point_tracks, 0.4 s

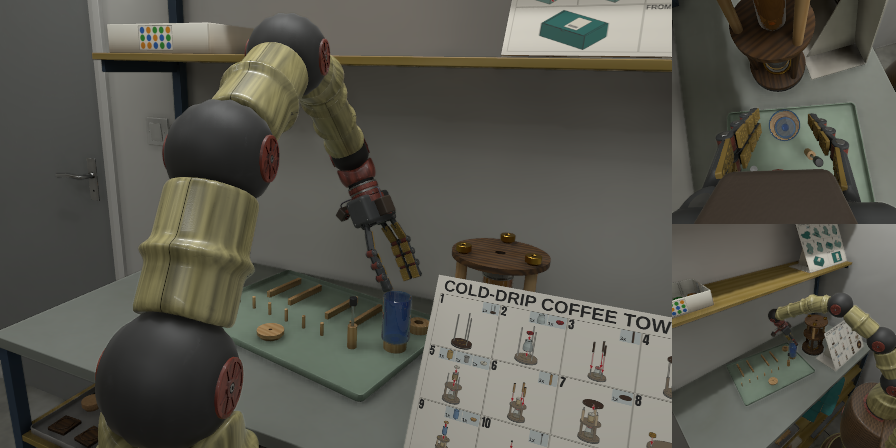R 128 108 1092, 36 93 -6, -64 21 -74, 77. Base. Camera 1397, 2 -96 -28
0: (375.6, 221.3, 1.099)
1: (409.7, 269.1, 1.128)
2: (383.4, 282.3, 1.056)
base: (0.000, 0.000, 0.000)

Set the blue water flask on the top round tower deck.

0: (375.0, 239.3, 1.108)
1: (408.8, 286.3, 1.137)
2: (382.6, 300.5, 1.066)
